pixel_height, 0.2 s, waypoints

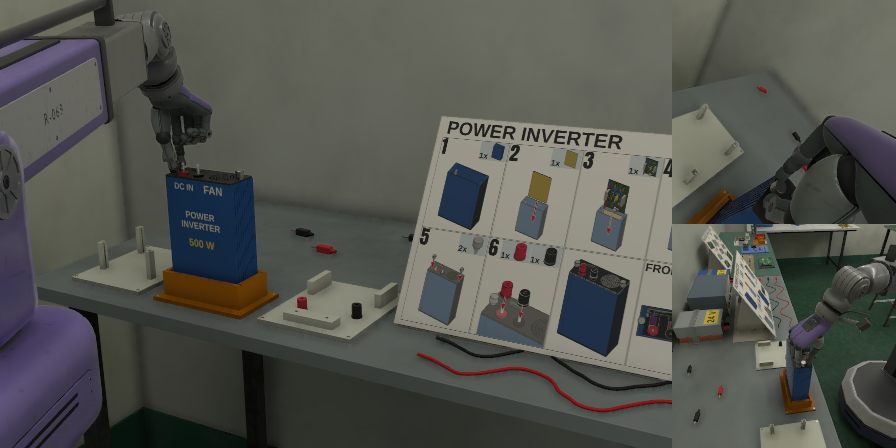R -253 324 1397, 1 100 0, 27 0 96, 1, tips 16 34 122, 17 65 123, 7 35 82, -8 31 75, -18 31 66. Base. Camera 535, -1 29 96, 100 2 0

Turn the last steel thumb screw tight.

R176160211500500500499t488504500i510496500m500500499r500500500l500500500 B500500500
